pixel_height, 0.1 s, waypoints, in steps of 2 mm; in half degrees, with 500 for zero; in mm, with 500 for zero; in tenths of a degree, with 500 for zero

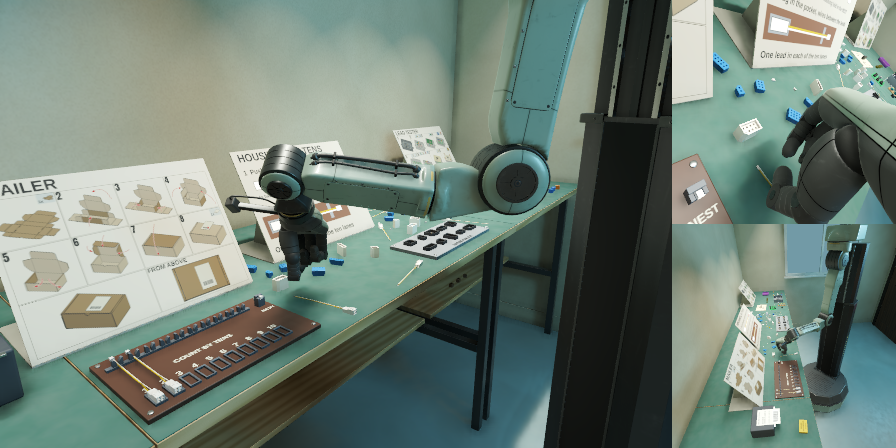R -77 330 814, 1 100 1, 19 -1 98, 5, tips 22 39 128, 24 73 130, 8 53 89, -13 48 79. Base. Camera 1157, 0 26 96, 100 2 0

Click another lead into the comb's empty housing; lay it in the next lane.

R296275414501443501501t500500501i501500500m500500500r500500500 B500500500
